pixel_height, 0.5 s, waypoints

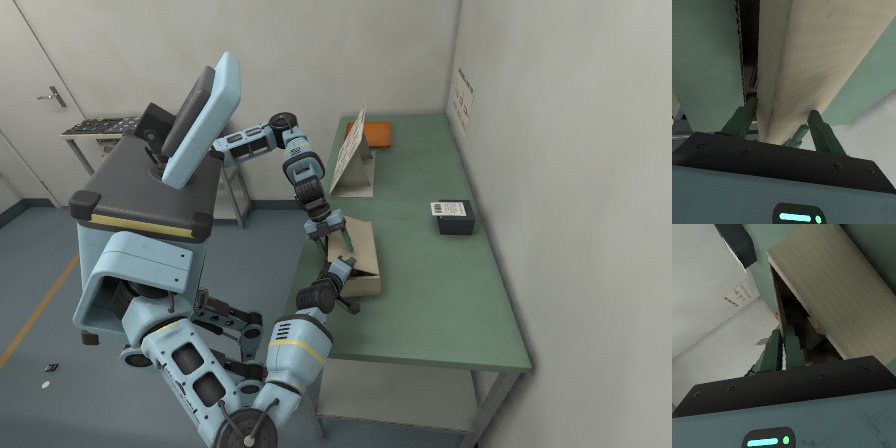R -14 680 628, 41 33 85, -43 89 -14, 6. L -51 678 674, 32 89 -34, 94 -34 0, 71. Base. Camera 802, -5 64 76, 100 8 0

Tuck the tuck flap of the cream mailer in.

R349262120498499500524 L338252119500500514499 B500500500
